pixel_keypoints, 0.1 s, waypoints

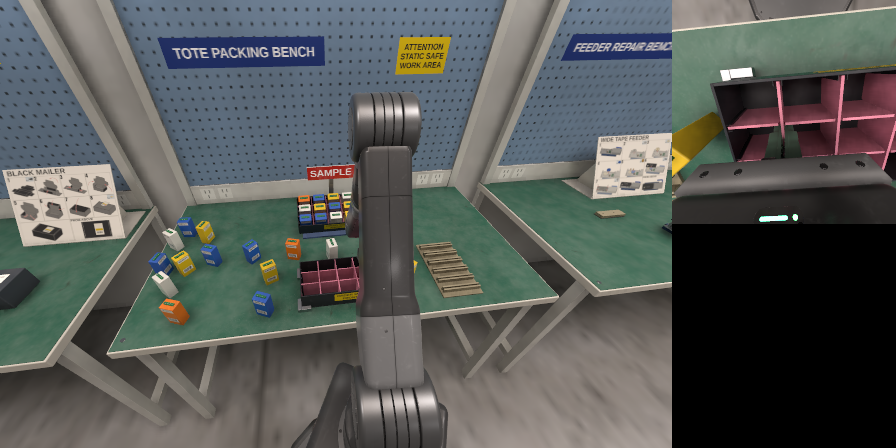R 126 176 872, 0 77 64, -99 8 -10, 2. Base. Camera 727, 0 -77 -63

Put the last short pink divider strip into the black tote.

R539538500541574501530576499 B500500500
